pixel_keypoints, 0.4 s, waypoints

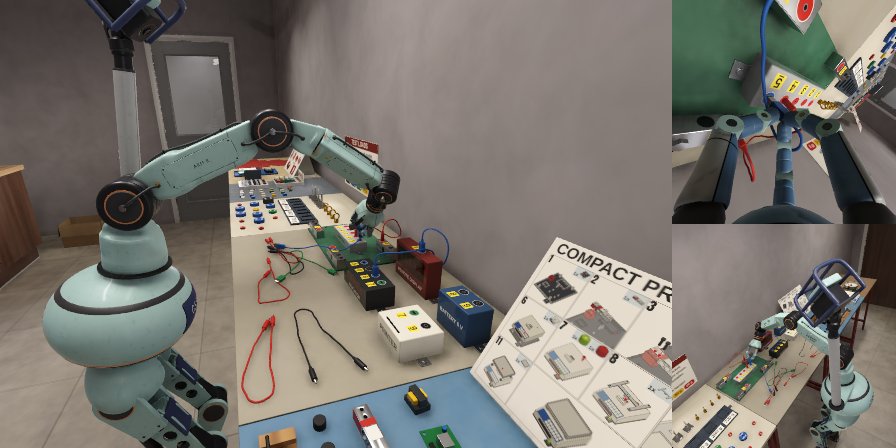R 86 13 1198, -22 46 86, -26 -88 41, 5, tips 0 -15 147, 6 5 146, -8 5 147. Base. Camera 499, -1 -94 -33

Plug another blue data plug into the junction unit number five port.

R534480506525509507524504503t500500500i492499496m508500497 B500500500
